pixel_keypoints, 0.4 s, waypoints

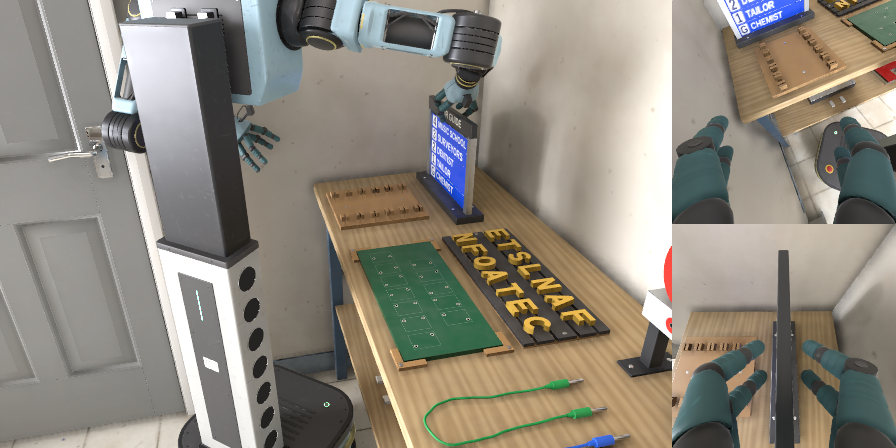R 318 -308 1484, -7 40 91, 98 -13 14, 38, tips 19 -28 131, 19 27 131, -19 27 131, -19 -27 131. L -203 -207 1573, 76 59 28, -18 60 -78, 112, tips 19 66 131, 19 -66 131, -19 -66 131, -19 66 131. Base. Camera 675, -5 -89 -45

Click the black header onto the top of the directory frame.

R629253443602301446629297448t500492500i500508501m500508501r500492500 L397353500423410500436377500 B500500500
